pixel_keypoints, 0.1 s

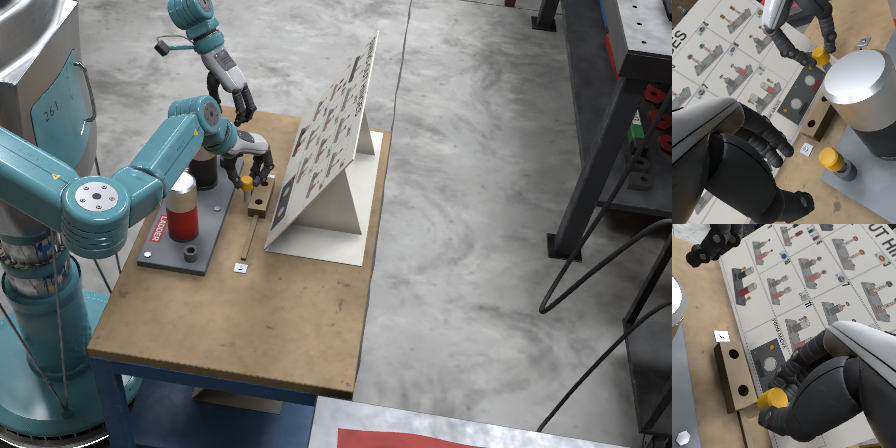R -170 -86 1504, -7 70 71, 85 -33 42, 17, tips 15 28 125, 21 60 126, 4 59 126. L -221 -226 1619, -7 72 69, -81 -44 37, 40, tips 15 -19 125, 21 -75 125, 4 -74 125. Base. Camera 1123, 8 -70 -71

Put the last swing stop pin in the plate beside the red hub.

R395353466391432470401427465t502513497i499491497m500496498 L395223504385291504408307505t500500500i500499500 B500500500
